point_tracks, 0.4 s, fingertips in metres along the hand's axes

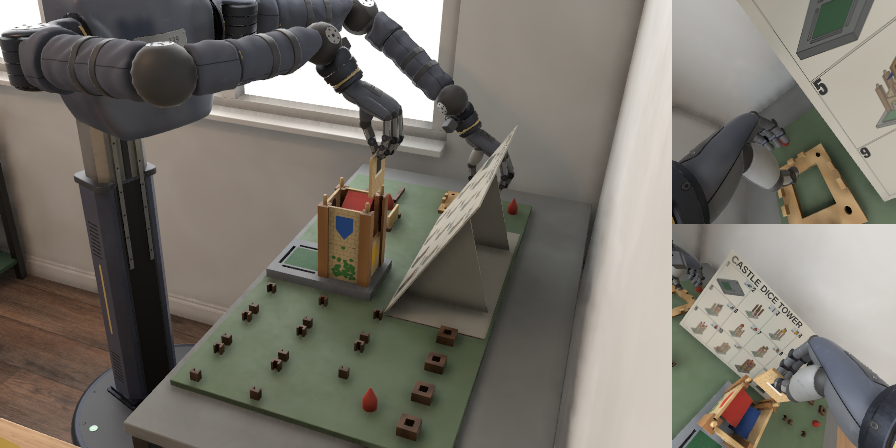R 82 -141 1266, 2 88 47, 98 8 -19, 1, tips 16 40 124, 20 57 125, 4 55 125, -12 52 122, -28 53 110. L 365 -94 1634, 0 88 47, -93 -17 32, 40, tips 15 -19 124, 21 -74 125, 4 -75 125, -12 -75 122, -27 -77 109. Base. Camera 784, 2 -88 -48
0: (380.0, 84.9, 1.210)
1: (373.5, 147.4, 1.268)
2: (384.6, 148.0, 1.264)
3 thumb: (0.016, 0.040, 0.124)
4 index: (0.020, 0.057, 0.125)
5 middle: (0.004, 0.055, 0.125)
6 ring: (-0.012, 0.052, 0.122)
7 little: (-0.028, 0.053, 0.110)
10: (491.5, 137.5, 1.578)
11: (473.7, 182.4, 1.644)
12: (498.6, 186.2, 1.625)
13 thumb: (0.015, -0.019, 0.124)
14 index: (0.021, -0.074, 0.125)
15 middle: (0.004, -0.075, 0.125)
16 ring: (-0.012, -0.075, 0.122)
17 little: (-0.027, -0.077, 0.109)
base: (0.000, 0.000, 0.000)

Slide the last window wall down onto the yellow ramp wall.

0: (379.1, 90.0, 1.214)
1: (373.2, 152.0, 1.272)
2: (383.8, 152.6, 1.269)
3 thumb: (0.016, 0.055, 0.119)
4 index: (0.020, 0.050, 0.123)
5 middle: (0.005, 0.050, 0.123)
6 ring: (-0.012, 0.050, 0.121)
7 little: (-0.028, 0.053, 0.109)
10: (491.3, 137.2, 1.576)
11: (473.5, 182.2, 1.643)
12: (498.4, 186.0, 1.624)
15 middle: (0.004, -0.074, 0.125)
